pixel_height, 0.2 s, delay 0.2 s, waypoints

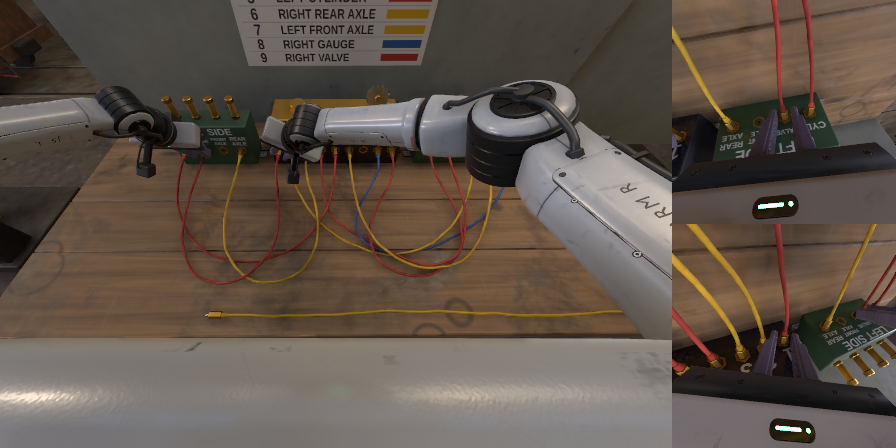R -154 448 519, -41 71 57, -86 -50 1, 24. L -372 446 517, -8 82 57, -100 -8 -4, 24. Base. Head 0 57. Camera 517, 0 84 54, 100 0 0

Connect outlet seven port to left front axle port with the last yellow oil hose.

R297150110501499500500 L189149117500501500500 B500500500 E500500
